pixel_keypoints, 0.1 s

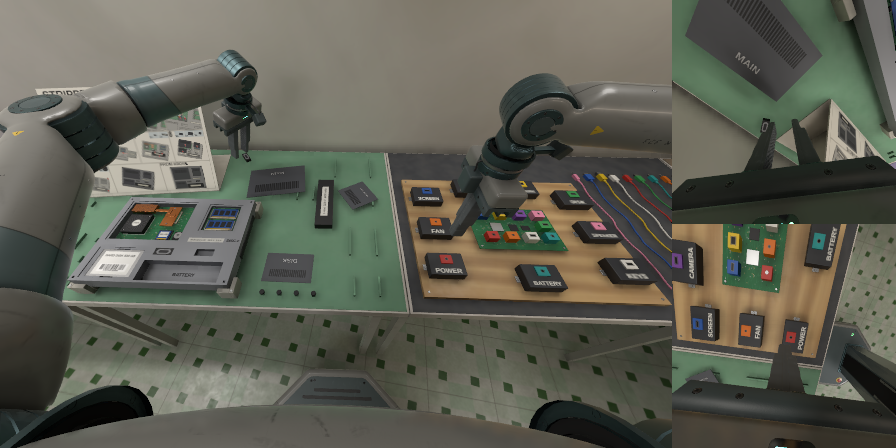R 261 12 522, 0 62 79, -4 79 -62, 0. L -307 -234 778, -31 43 85, -55 65 -53, 30. Base. Camera 552, 0 -62 -78

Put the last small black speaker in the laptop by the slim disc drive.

R646446500 L400336539397379549410371539 B500500500
